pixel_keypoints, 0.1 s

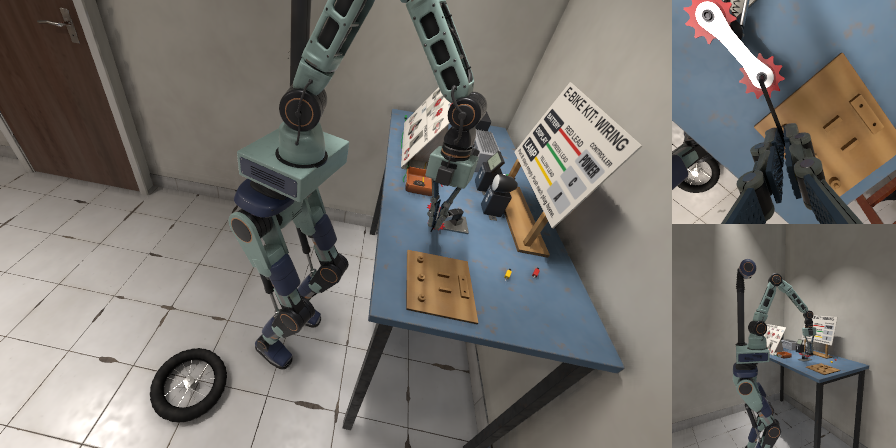R 258 -10 856, -5 80 60, 83 37 -42, 4. Base. Camera 662, 11 -74 -66

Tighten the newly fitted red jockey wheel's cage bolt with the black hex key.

R603426516587483515592488516 B500500500
